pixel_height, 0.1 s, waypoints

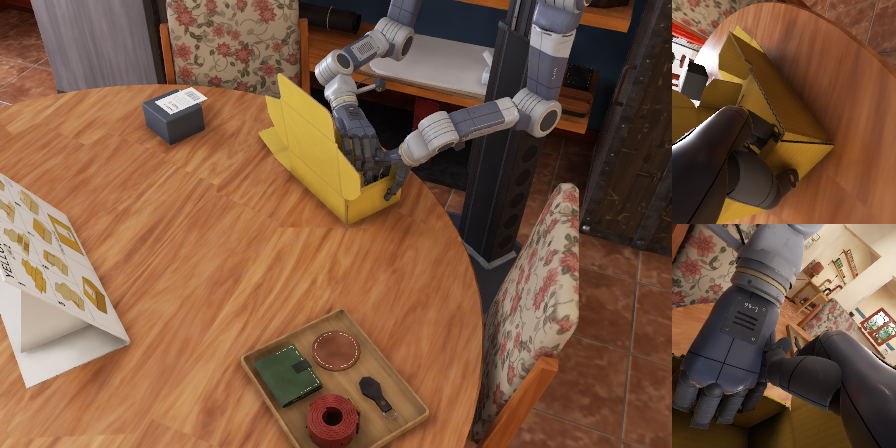R 77 912 1165, 4 91 -41, 39 -39 -84, 0, tips 46 78 86, 16 76 129, 4 64 113, -14 73 116, -33 78 104. L 134 996 1178, -22 94 -25, 53 -10 -84, 3, tips 16 -38 123, 23 -57 124, 5 -56 123, -13 -55 121, -27 -56 108. Base. Camera 1038, 1 68 73, 100 -2 0

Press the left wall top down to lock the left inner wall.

R361168124500500500500t480470497i501473496m502480464r504468454l510461464 L384195037501500499497t503472486i498516494m499505498r500502499l500500500 B500501500
